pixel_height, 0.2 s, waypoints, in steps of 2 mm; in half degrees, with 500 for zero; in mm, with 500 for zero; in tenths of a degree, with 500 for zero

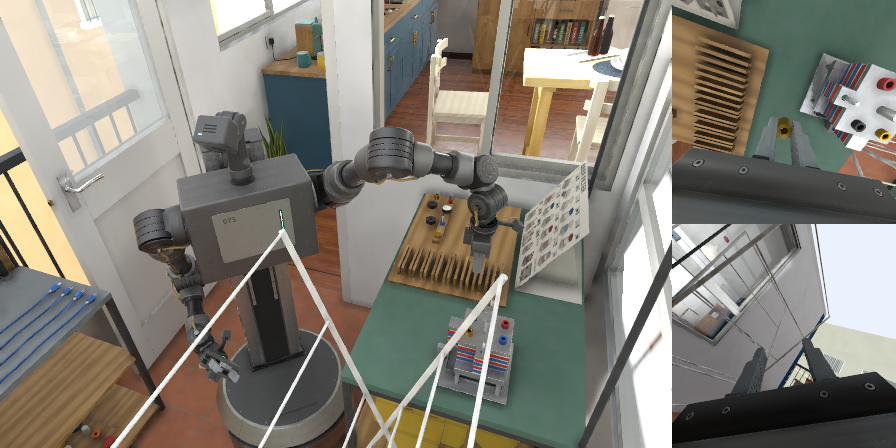R -369 1077 799, 45 -55 -70, -73 -68 7, 50. L 328 872 963, 0 100 1, -29 0 -96, 18. Base. Camera 1862, -4 59 80, 100 6 0

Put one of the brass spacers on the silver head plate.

R225372393500500501500 L478274500499500500482 B501500500
